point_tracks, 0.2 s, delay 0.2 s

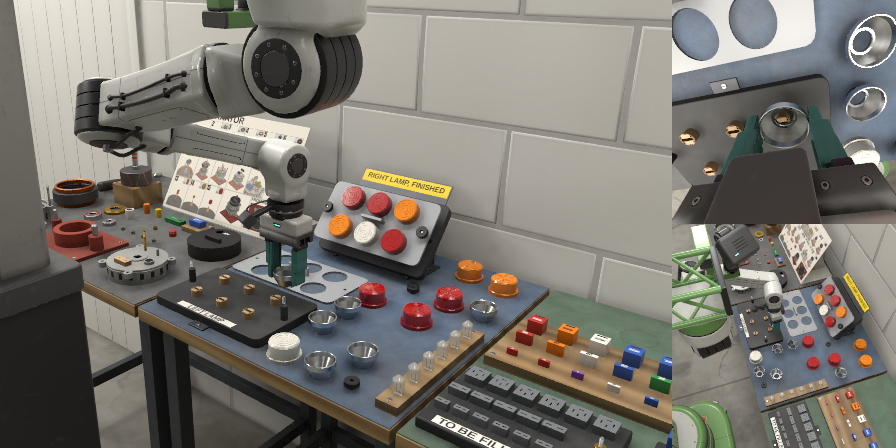R -96 97 1285, -2 94 34, 78 23 -58, 52. Base. Camera 613, 2 -94 -35
0: (284.9, 214.4, 1.244)
1: (271.9, 267.9, 1.306)
2: (299.3, 278.0, 1.264)
base: (0.000, 0.000, 0.000)

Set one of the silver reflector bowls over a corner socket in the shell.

0: (242.6, 206.2, 1.288)
1: (232.6, 258.5, 1.349)
2: (256.1, 267.4, 1.310)
